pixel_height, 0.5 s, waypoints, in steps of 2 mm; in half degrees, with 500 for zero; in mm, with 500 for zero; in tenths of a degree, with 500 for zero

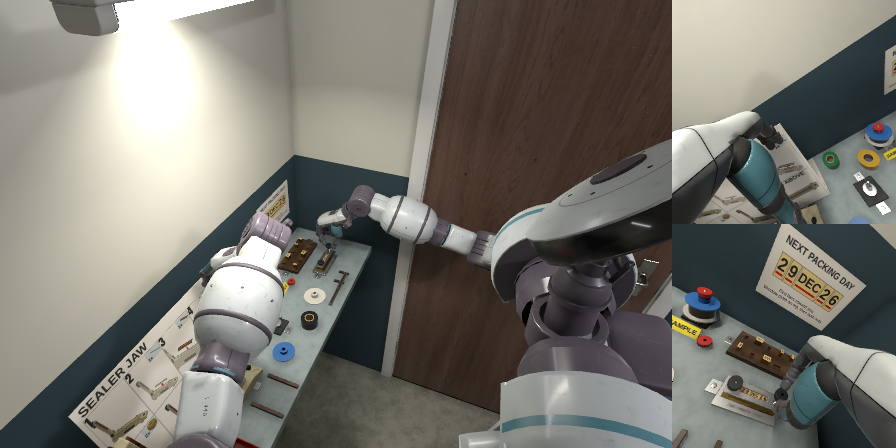R -15 949 1138, 0 100 1, -87 -1 50, 7, tips 21 39 153, 23 78 154, 9 55 79. L -243 733 692, 0 100 0, 94 0 -34, 119, tips 21 13 152, 30 -130 154, 6 -130 154. Base. Camera 1884, 1 60 80, 100 -1 0

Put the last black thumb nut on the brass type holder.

R329243464502500497493t501508498i501493498m500499501 L237288575m500500500 B500500500
